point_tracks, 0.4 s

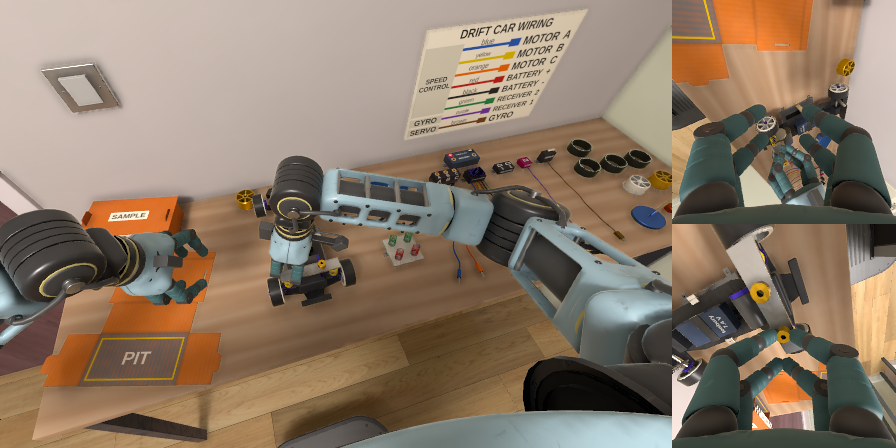R -89 82 592, -17 58 80, -11 79 -60, 10, tips 19 -14 131, 19 13 131, -19 4 131, -19 -7 131. L -241 73 514, 15 19 97, -4 -98 20, 36, tips 19 26 131, 19 -26 131, -19 -26 131, -19 26 131. Base. Head -17 53. Camera 656, 0 -60 -80
0: (292.0, 230.5, 0.496)
1: (289.6, 259.0, 0.601)
2: (286.4, 272.9, 0.583)
3: (0.019, -0.014, 0.131)
4: (0.019, 0.013, 0.131)
5: (-0.019, 0.004, 0.131)
6: (-0.019, -0.007, 0.131)
10: (132.8, 261.7, 0.397)
11: (190.1, 250.2, 0.519)
12: (188.2, 284.4, 0.508)
13: (0.019, 0.026, 0.131)
14: (0.019, -0.026, 0.131)
15: (-0.019, -0.026, 0.131)
16: (-0.019, 0.026, 0.131)
base: (0.000, 0.000, 0.000)
head: (-0.299, 0.920)

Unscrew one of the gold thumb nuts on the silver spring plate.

0: (290.8, 228.8, 0.498)
1: (286.8, 270.4, 0.585)
2: (294.9, 276.0, 0.578)
3: (0.019, -0.004, 0.127)
4: (0.019, 0.000, 0.125)
5: (-0.019, -0.010, 0.123)
6: (-0.019, 0.006, 0.124)
10: (132.7, 261.8, 0.397)
11: (190.0, 250.2, 0.519)
12: (188.1, 284.4, 0.508)
14: (0.019, -0.027, 0.131)
